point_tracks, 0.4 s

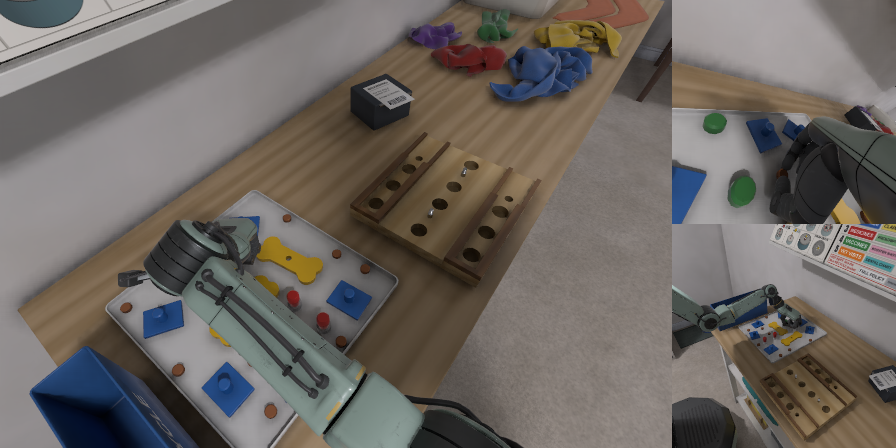R -185 89 661, 3 63 78, -3 -78 63, 4, tips 22 38 128, 24 69 131, 8 53 83, -13 50 74. Base. Camera 573, -3 -63 -78
0: (216.6, 231.3, 0.568)
1: (234.3, 276.5, 0.653)
2: (236.2, 265.5, 0.668)
3: (0.022, 0.038, 0.128)
4: (0.024, 0.069, 0.131)
5: (0.008, 0.053, 0.083)
6: (-0.013, 0.050, 0.074)
base: (0.000, 0.000, 0.000)

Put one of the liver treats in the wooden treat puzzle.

0: (219.6, 207.2, 0.527)
1: (238.0, 257.9, 0.614)
2: (239.8, 248.0, 0.627)
3: (0.022, 0.040, 0.127)
4: (0.024, 0.067, 0.130)
6: (-0.013, 0.049, 0.074)
